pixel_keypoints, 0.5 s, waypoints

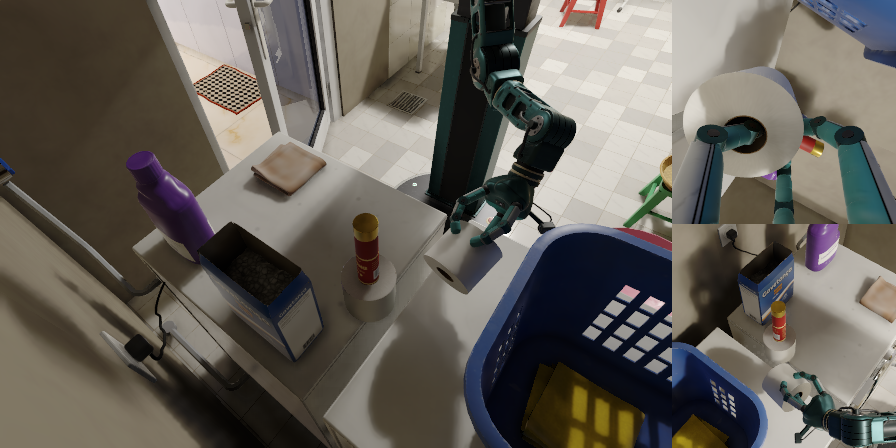R 248 25 739, -73 68 -13, -37 -54 -76, 35, tips 0 -28 151, 22 13 151, -21 12 152. Camera 782, -9 -61 -79

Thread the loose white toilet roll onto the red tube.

R665421497620492527612475553t500507498i498495498m502494498
